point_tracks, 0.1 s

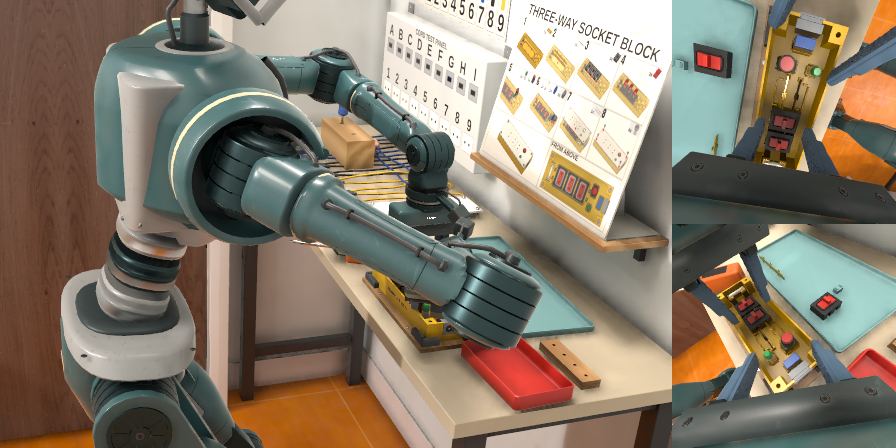R 166 127 1456, 7 36 93, 99 11 -12, 73. L 139 79 1543, -5 92 39, -94 9 -32, 51. Base. Camera 732, 6 -92 -39
0: (443.5, 280.6, 1.345)
1: (411.4, 300.2, 1.462)
2: (470.5, 307.4, 1.450)
10: (424.6, 203.5, 1.496)
11: (398.7, 272.7, 1.531)
12: (438.0, 268.2, 1.554)
base: (0.000, 0.000, 0.000)

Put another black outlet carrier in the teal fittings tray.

0: (443.3, 284.8, 1.347)
1: (411.5, 305.7, 1.464)
2: (470.6, 312.7, 1.452)
10: (423.4, 217.0, 1.506)
11: (397.1, 285.3, 1.541)
12: (436.1, 281.0, 1.564)
